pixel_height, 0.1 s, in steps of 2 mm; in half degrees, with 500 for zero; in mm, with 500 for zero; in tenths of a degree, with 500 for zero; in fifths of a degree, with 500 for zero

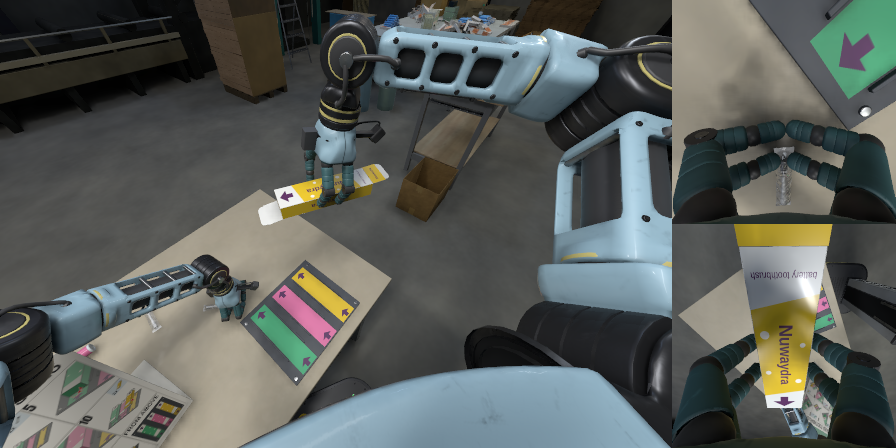R -22 295 333, -18 98 -2, 38 5 -92, 46, tips 19 -31 131, 19 31 131, -19 31 131, -19 -31 131. L -310 719 258, 0 100 0, 15 0 -99, 0, tips 19 9 107, 19 -7 105, -19 -11 108, -19 11 108. Base. Head -20 50. Camera 1564, 0 77 64, 100 0 0

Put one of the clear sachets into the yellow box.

R322188635500500499485t500509499i500485497m500486497r500514497 L238303425t500500500i500500499m500505497r500495496 B500500500 E501500
